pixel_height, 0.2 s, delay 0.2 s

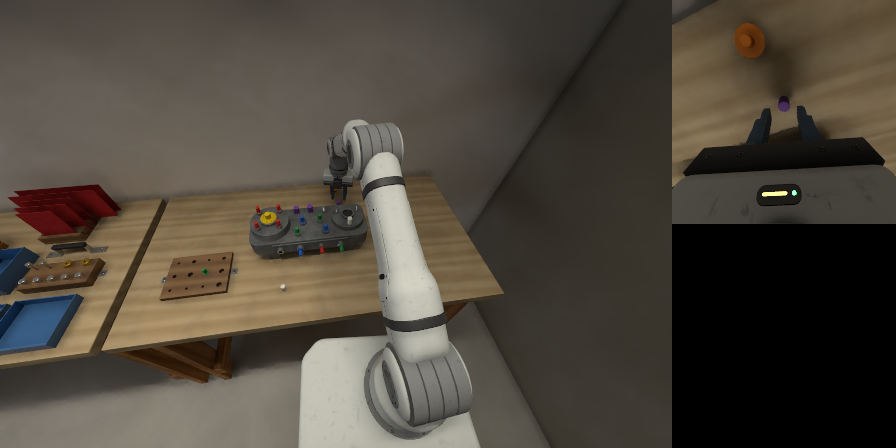R 11 671 723, 1 100 -1, 99 -1 -12, 37. Base. Head -3 49. Camera 725, 0 76 65, 100 0 0

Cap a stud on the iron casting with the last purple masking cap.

R338198039501500500492 B500500500
